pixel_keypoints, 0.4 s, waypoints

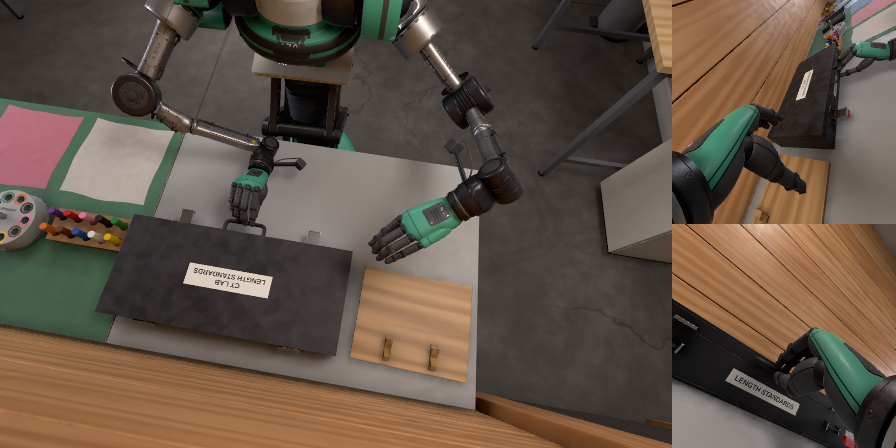R -212 -9 852, -16 99 2, -5 2 -100, 3, tips 15 35 124, 21 54 126, 4 54 126, -12 52 121, -27 49 109. L 129 28 707, -27 45 85, 88 -24 41, 96, tips 15 12 123, 21 -106 124, 4 -106 125, -13 -107 121, -28 -105 102. Base. Camera 1687, 1 -35 -94

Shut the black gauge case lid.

R422424498415495494413495503t500503499i500499499m500499499r500500501l500500500 L589478500581510499539530502t500500500i500500500m500500500r500500500l500500500 B500500500
